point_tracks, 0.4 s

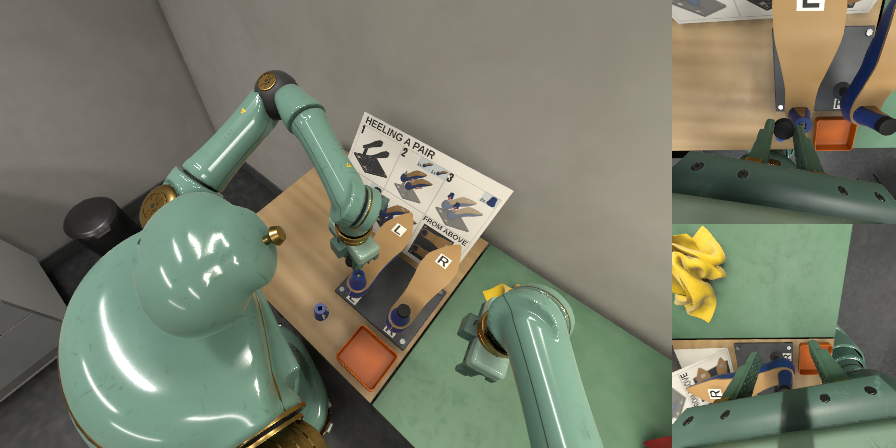R 240 224 555, 2 52 85, -50 75 -44, 66. L 36 78 696, 2 52 85, 55 71 -44, 27. Base. Camera 1622, -1 -52 -85
0: (497.6, 333.9, 0.452)
1: (476.2, 326.9, 0.574)
2: (461.3, 371.4, 0.536)
10: (352.5, 230.9, 0.594)
11: (357.0, 265.6, 0.686)
12: (344.9, 249.7, 0.706)
base: (0.000, 0.000, 0.000)

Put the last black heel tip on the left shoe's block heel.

0: (497.7, 333.9, 0.452)
1: (476.3, 326.8, 0.574)
2: (461.4, 371.3, 0.536)
10: (360.6, 240.9, 0.575)
11: (361.5, 270.0, 0.673)
12: (354.5, 264.3, 0.681)
